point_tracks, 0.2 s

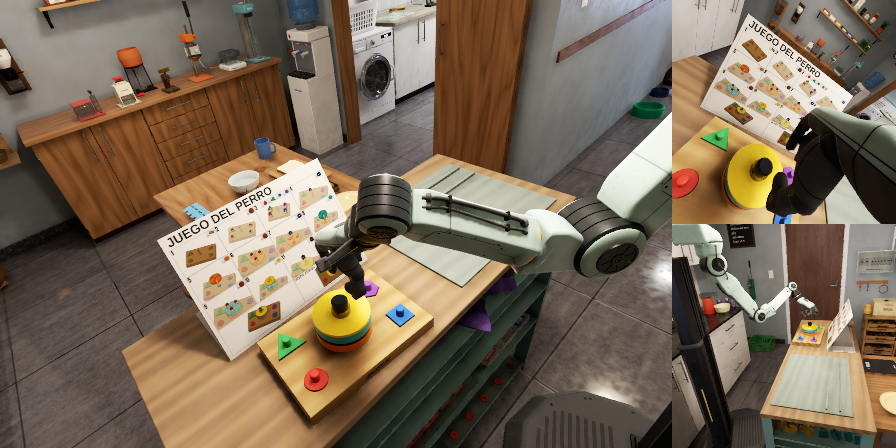R 13 110 714, 13 79 60, -51 -46 72, 25, tips 22 25 129, 22 87 130, 8 52 89, -13 49 80. Base. Camera 1590, -13 -79 -59
0: (333.4, 231.6, 0.642)
1: (347.9, 287.5, 0.697)
2: (335.5, 274.0, 0.730)
3: (0.022, 0.025, 0.129)
4: (0.022, 0.087, 0.130)
5: (0.008, 0.052, 0.089)
6: (-0.013, 0.049, 0.080)
base: (0.000, 0.000, 0.000)

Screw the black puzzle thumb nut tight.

0: (342.8, 211.4, 0.614)
1: (357.6, 271.1, 0.669)
2: (344.2, 257.9, 0.702)
3: (0.022, 0.025, 0.128)
4: (0.022, 0.088, 0.130)
5: (0.008, 0.052, 0.090)
6: (-0.013, 0.049, 0.079)
